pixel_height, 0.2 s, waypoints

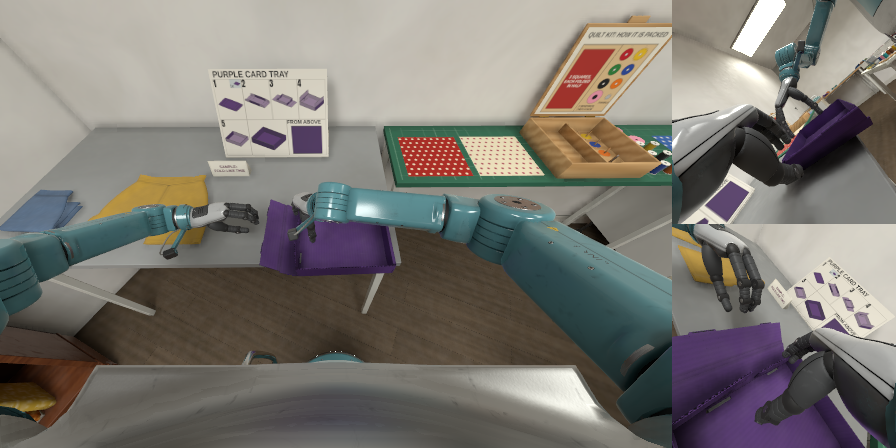R -86 506 353, -10 100 0, -47 -4 88, 85, tips 15 -3 125, 21 97 126, 4 97 126. L -241 512 354, 68 72 16, -70 69 -16, 36, tips 15 -21 125, 21 -72 125, 4 -72 125. Base. Head 0 55. Camera 600, 0 82 57, 100 0 0

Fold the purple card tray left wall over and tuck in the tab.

R311223092501484499499t500500500i500499500 L248224089500500500501t500500500i500499500m500499500 B500500500
